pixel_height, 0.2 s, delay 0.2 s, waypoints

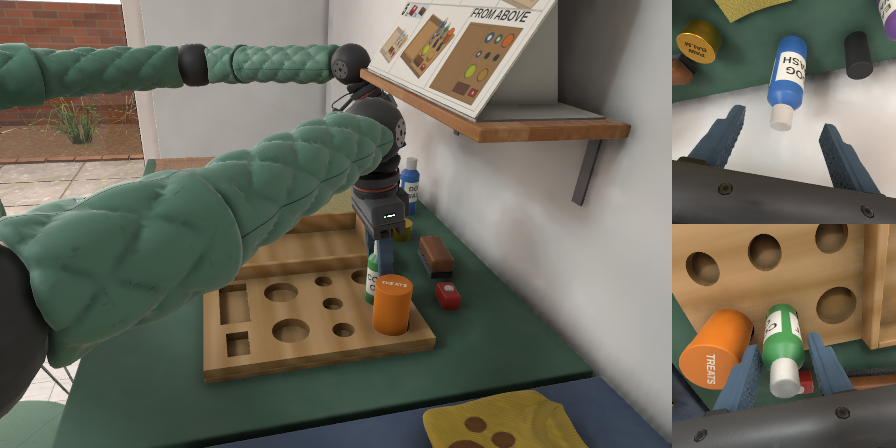R 83 366 622, 13 99 4, -25 0 97, 44. L 150 303 1032, 54 82 -20, 35 0 94, 71. Base. Camera 460, 2 44 90, 100 -4 0

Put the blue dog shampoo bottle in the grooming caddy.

R371237137500500500503 L395146157500500501500 B500500500
